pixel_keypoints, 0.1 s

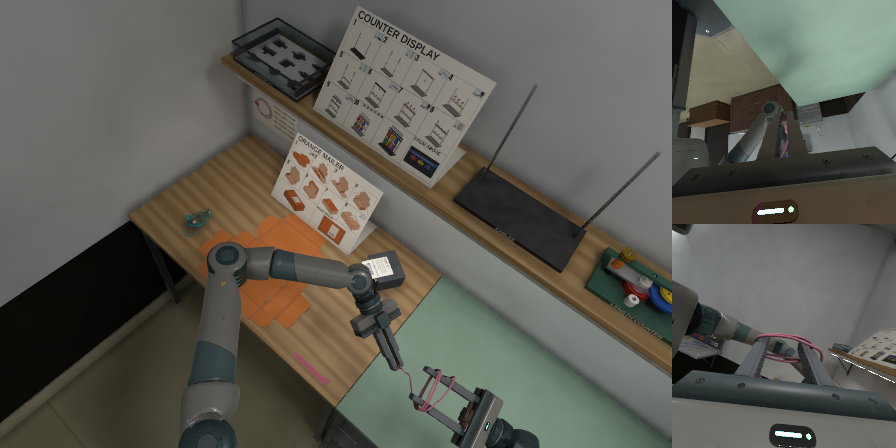R 184 340 938, -82 -57 -4, 53 -79 30, 52. L 162 378 1202, 40 91 12, 82 -42 40, 11. Base. Camera 2308, 11 -56 -82

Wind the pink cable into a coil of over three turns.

R619799526562793531574739537 L553626500574680501569686504 B500500500
